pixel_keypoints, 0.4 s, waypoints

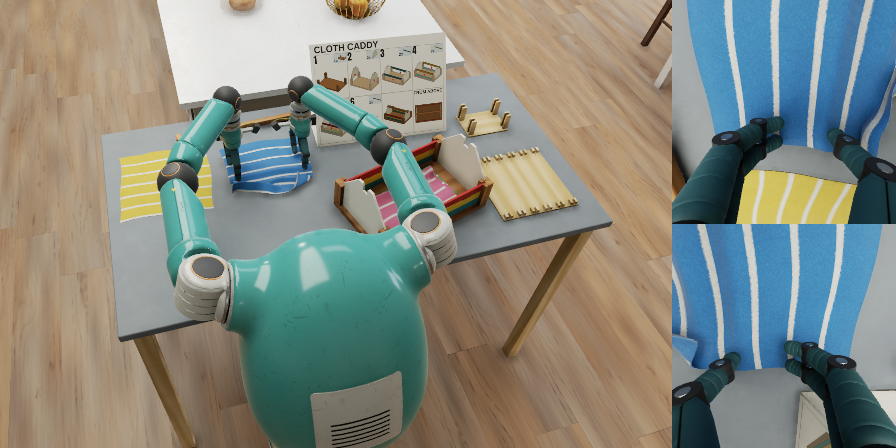R -109 -219 1741, -7 60 80, -31 -77 56, 48, tips 0 -57 145, 12 8 147, -12 8 147. L -298 -179 1698, -6 61 79, 30 76 -57, 48, tips 0 57 145, 12 -8 146, -12 -8 147. Base. Camera 2090, 5 -64 -77

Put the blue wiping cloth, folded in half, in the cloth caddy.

R464347501466401502460380499t500500500i500500500m500500499 L395363501t500500500i500500500m500500500 B500500500
